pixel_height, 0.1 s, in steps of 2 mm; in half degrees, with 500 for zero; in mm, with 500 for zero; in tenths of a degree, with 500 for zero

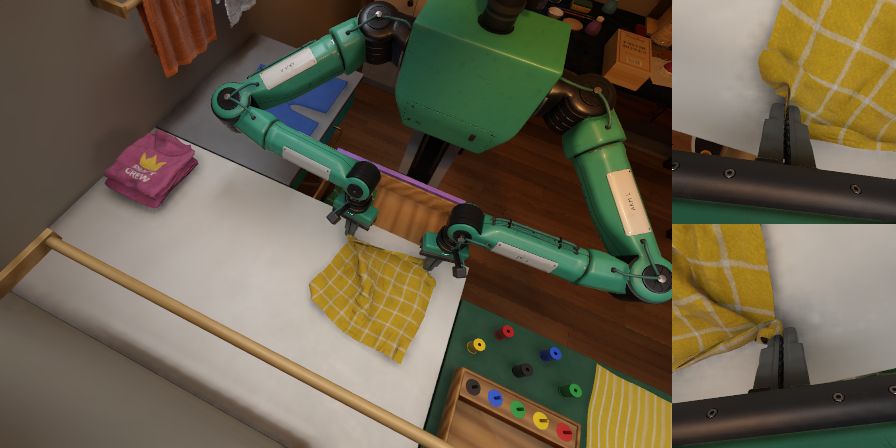R 117 855 460, -2 99 -13, -83 6 55, 2. L 333 855 366, -8 99 -8, -98 -7 19, 3. Base. Camera 1664, 8 87 49, 100 -9 0

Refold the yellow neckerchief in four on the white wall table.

R350229402501501499498 L429263402501500499503 B500500500
